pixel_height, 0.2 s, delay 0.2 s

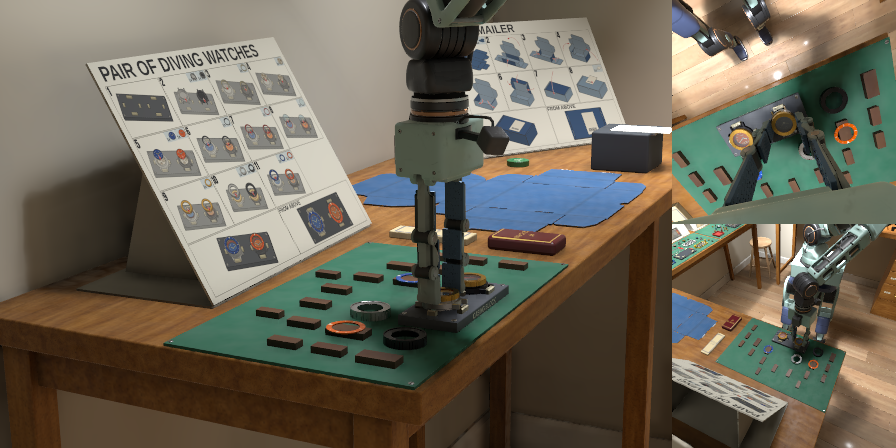R 112 352 1219, 1 100 -1, -59 0 -81, 40. Base. Camera 399, 0 23 97, 100 2 0

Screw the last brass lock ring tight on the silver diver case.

R440278047500500500511 B500500500
